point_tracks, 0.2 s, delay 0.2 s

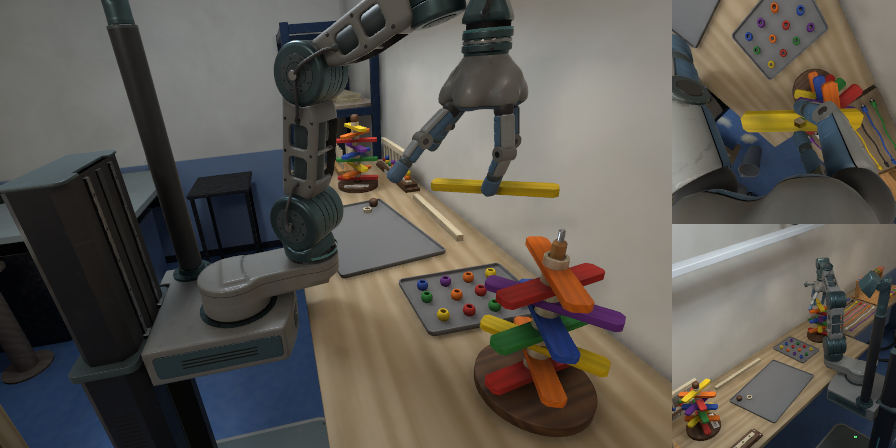R 204 -74 526, 8 90 42, 26 39 -88, 140, tips 0 -126 136, 32 0 165, 0 33 164, -126 0 136. Base. Camera 498, -8 -91 -42
0: (481.9, 85.3, 0.476)
1: (445.0, 159.7, 0.597)
2: (512.3, 188.9, 0.456)
3: (0.000, -0.126, 0.136)
4: (0.032, 0.000, 0.165)
5: (0.000, 0.033, 0.164)
6: (-0.126, 0.000, 0.136)
base: (0.000, 0.000, 0.000)

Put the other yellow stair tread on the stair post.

0: (548.5, 98.3, 0.399)
1: (499.0, 180.3, 0.520)
2: (578.8, 224.7, 0.378)
3: (0.000, -0.126, 0.135)
4: (0.027, 0.000, 0.164)
5: (0.000, 0.030, 0.163)
